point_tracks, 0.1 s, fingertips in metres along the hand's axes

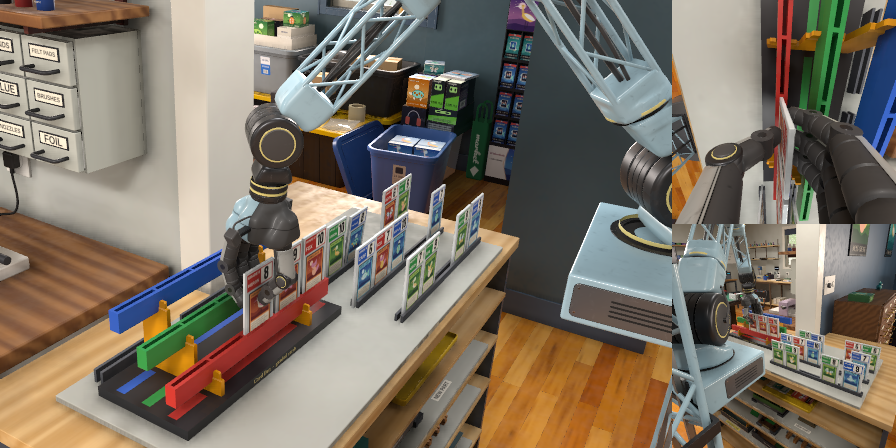R -130 112 1187, -13 89 44, -85 -33 42, 0, tips 0 -13 176, 30 10 178, 0 10 178, -30 10 178. Base. Camera 743, 5 -91 -40
0: (264.0, 226.1, 1.135)
1: (262.8, 291.2, 1.183)
2: (253.1, 286.7, 1.192)
3 thumb: (0.000, -0.013, 0.176)
4 index: (0.030, 0.010, 0.178)
5 middle: (0.000, 0.010, 0.178)
6 ring: (-0.030, 0.010, 0.178)
base: (0.000, 0.000, 0.000)

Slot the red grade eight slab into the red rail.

0: (263.8, 226.5, 1.135)
1: (263.4, 291.9, 1.183)
2: (252.4, 286.8, 1.192)
3 thumb: (0.000, -0.015, 0.175)
4 index: (0.030, 0.013, 0.178)
5 middle: (0.000, 0.012, 0.178)
6 ring: (-0.030, 0.012, 0.178)
